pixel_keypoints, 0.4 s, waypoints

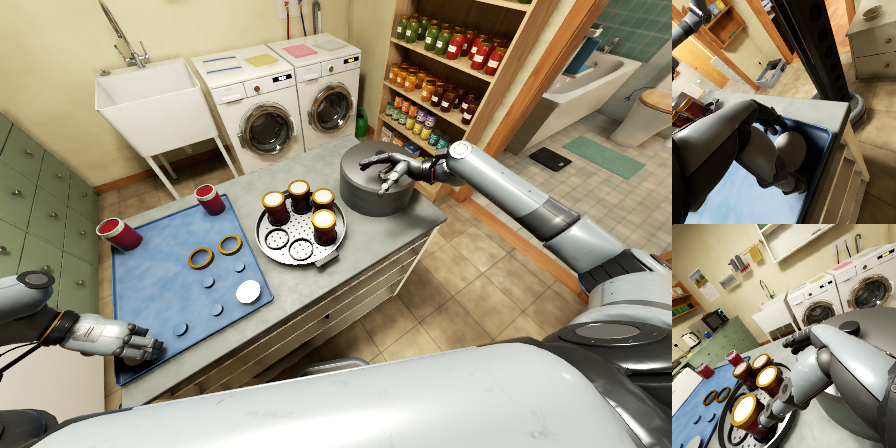R 104 -131 642, -86 48 17, -32 -77 56, 96, tips 17 -13 122, 29 106 123, 6 107 125, -13 40 67. L -484 302 538, 1 60 80, -100 -4 3, 81, tips 17 2 124, 28 -94 125, 6 -95 125, -13 -40 67. Camera 643, 0 -59 -81

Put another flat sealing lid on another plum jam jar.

R573397499t500501500i500500500m500500500r500500500 L260673521281684517324688517t500500500i500500500m500499500r500500500
